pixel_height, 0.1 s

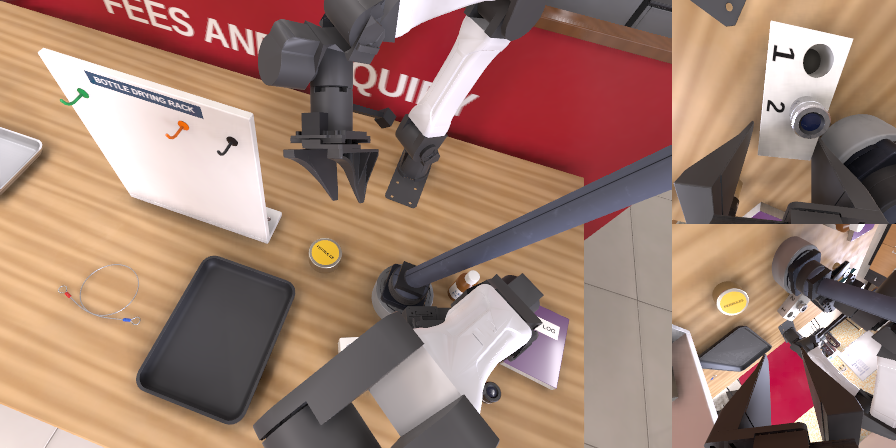R 57 477 336, 6 67 -74, 81 -47 -36, 43. L 160 639 133, -2 100 3, -3 -3 100, 75. Camera 661, 7 86 51, 100 -8 0

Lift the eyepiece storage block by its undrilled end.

R347193184500500500501 L401356021500500500475
